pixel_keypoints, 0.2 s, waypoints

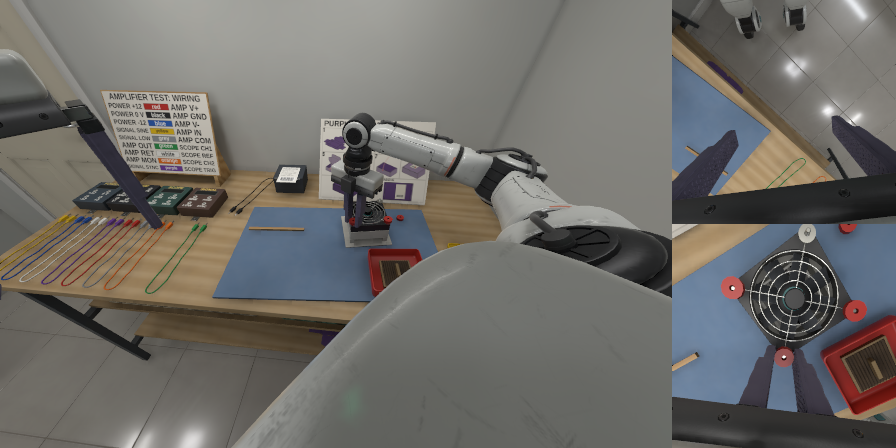R 51 -12 661, 0 73 68, 78 42 -46, 24. L -280 26 243, 0 73 68, -69 50 -53, 128. Base. Head -47 43. Camera 548, 0 -73 -68

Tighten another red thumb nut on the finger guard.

R519441500515489495517495505 L127370499 B500500500
